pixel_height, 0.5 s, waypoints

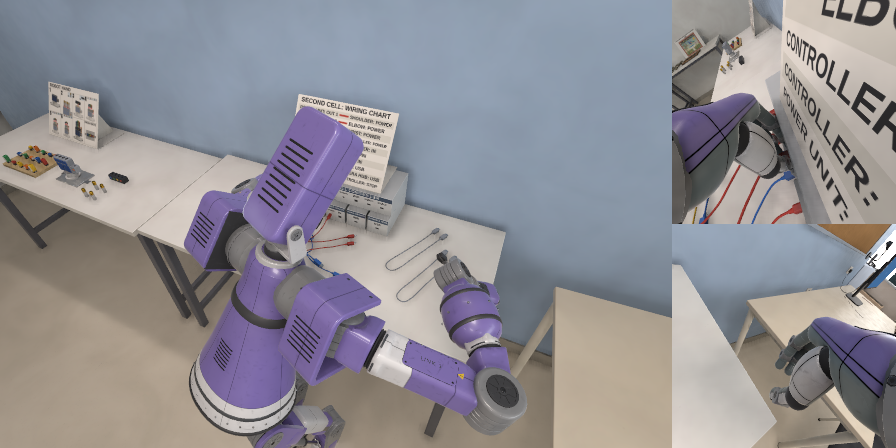R 360 920 614, 1 100 9, 100 -2 9, 25, tips 15 27 124, 24 67 125, 7 66 125, -10 41 66. L -210 987 1278, 3 99 10, 90 1 -43, 7, tips 11 -37 124, 24 -58 126, 3 -59 125, -10 -43 56. Base. Camera 1113, -2 69 72, 100 3 0

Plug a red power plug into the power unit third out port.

R474305192500500500501t500500500i500499500m500500500r500500500 L295182126501501500493t509466483i497518492m502517491r500500500 B500500500
